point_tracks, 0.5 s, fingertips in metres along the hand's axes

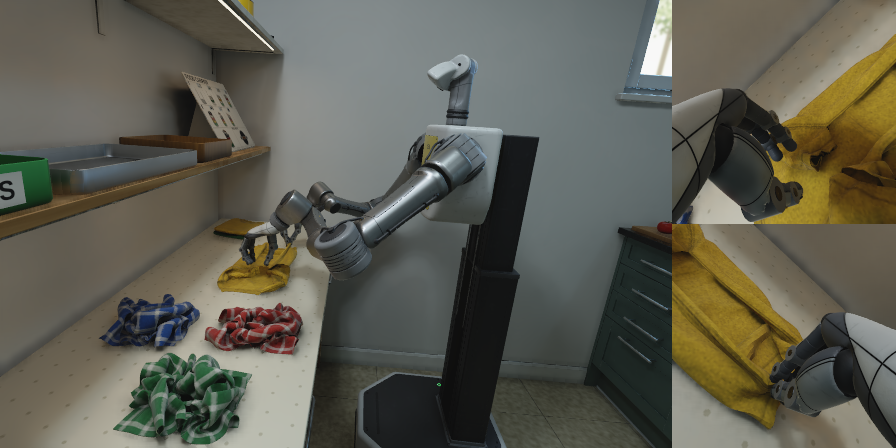R -185 72 1501, -10 96 26, -99 -6 -15, 0, tips 19 50 133, 28 60 137, 7 47 131, -11 52 131. L -248 117 1203, -12 96 27, 96 18 -21, 34, tips 15 -25 132, 28 -76 137, 7 -75 135, -11 -75 132. Base. Camera 1313, 7 -96 -26
0: (291.3, 212.0, 1.471)
1: (291.6, 241.0, 1.503)
2: (286.6, 240.7, 1.500)
3 thumb: (0.019, 0.050, 0.133)
4 index: (0.028, 0.060, 0.137)
5 middle: (0.007, 0.047, 0.131)
6 ring: (-0.011, 0.052, 0.131)
10: (260.8, 223.7, 1.171)
11: (266.0, 260.8, 1.197)
12: (250.7, 257.5, 1.209)
13 thumb: (0.015, -0.025, 0.132)
14 index: (0.028, -0.076, 0.137)
15 middle: (0.007, -0.075, 0.135)
16 ring: (-0.011, -0.075, 0.132)
base: (0.000, 0.000, 0.000)

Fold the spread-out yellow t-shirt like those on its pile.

0: (290.6, 213.3, 1.473)
1: (290.9, 242.2, 1.505)
2: (285.9, 241.9, 1.502)
3 thumb: (0.023, 0.083, 0.114)
4 index: (0.019, 0.032, 0.124)
5 middle: (0.005, 0.045, 0.129)
10: (271.7, 221.7, 1.184)
11: (278.5, 258.7, 1.210)
12: (260.5, 255.1, 1.223)
13 thumb: (0.014, -0.021, 0.134)
14 index: (0.027, -0.082, 0.136)
15 middle: (0.007, -0.080, 0.136)
16 ring: (-0.011, -0.080, 0.131)
